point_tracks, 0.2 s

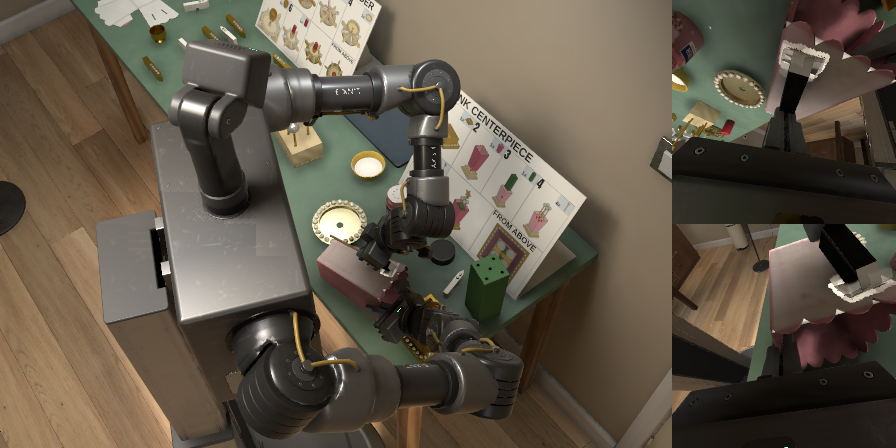R 82 183 1716, -58 -11 81, 66 -64 39, 2. L 61 61 1703, -39 26 89, -46 78 -43, 3. Base. Camera 1565, -6 -57 -82
0: (408.2, 318.1, 1.620)
1: (369.0, 310.0, 1.712)
2: (375.4, 303.2, 1.721)
10: (387.4, 237.8, 1.597)
11: (360.5, 255.3, 1.698)
12: (365.2, 246.7, 1.708)
base: (0.000, 0.000, 0.000)

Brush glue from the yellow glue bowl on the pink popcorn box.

0: (407.7, 317.1, 1.621)
1: (368.3, 309.4, 1.713)
2: (374.2, 303.1, 1.721)
10: (392.2, 239.7, 1.590)
11: (365.8, 257.1, 1.692)
12: (370.0, 249.5, 1.701)
